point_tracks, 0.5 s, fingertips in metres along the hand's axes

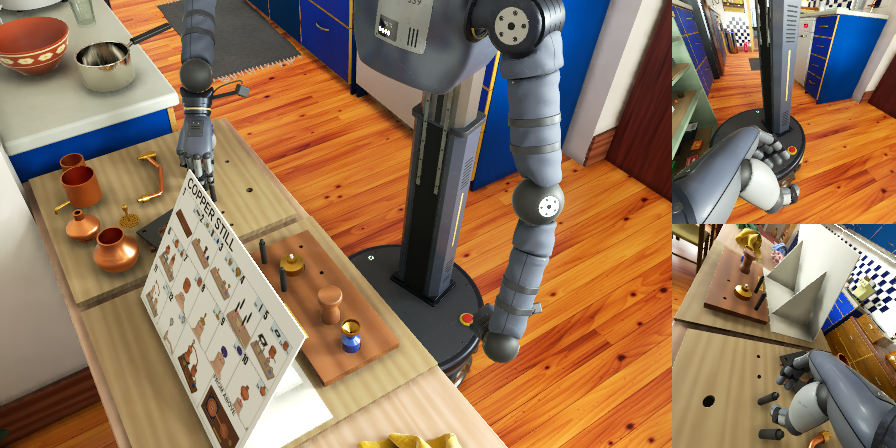R -292 -114 1358, 0 71 70, -1 70 -71, 27, tips 15 26 124, 24 68 125, 6 69 125, -10 40 66, -21 40 59. L 407 247 1429, 55 36 75, 48 60 -64, 37, tips 15 -21 124, 21 -72 126, 4 -73 125, -13 -73 121, -28 -75 109. Base. Camera 1758, 0 -72 -70
0: (199.5, 130.6, 1.274)
1: (209.6, 167.1, 1.375)
2: (206.3, 180.3, 1.341)
3 thumb: (0.015, 0.026, 0.124)
4 index: (0.024, 0.068, 0.125)
5 middle: (0.006, 0.069, 0.125)
6 ring: (-0.010, 0.040, 0.066)
7 little: (-0.021, 0.040, 0.059)
10: (485.4, 312.7, 1.339)
11: (511.0, 333.5, 1.411)
12: (495.4, 316.7, 1.447)
13 thumb: (0.015, -0.021, 0.124)
14 index: (0.021, -0.072, 0.126)
15 middle: (0.004, -0.073, 0.125)
16 ring: (-0.013, -0.073, 0.121)
17 little: (-0.028, -0.075, 0.109)
base: (0.000, 0.000, 0.000)

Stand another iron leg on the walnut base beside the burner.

0: (201.4, 141.3, 1.294)
1: (211.1, 176.9, 1.394)
2: (208.1, 189.3, 1.362)
5 middle: (0.006, 0.068, 0.125)
6 ring: (-0.010, 0.040, 0.065)
10: (485.3, 312.7, 1.339)
11: (511.0, 333.5, 1.411)
12: (495.3, 316.6, 1.447)
13 thumb: (0.015, -0.020, 0.124)
14 index: (0.021, -0.073, 0.125)
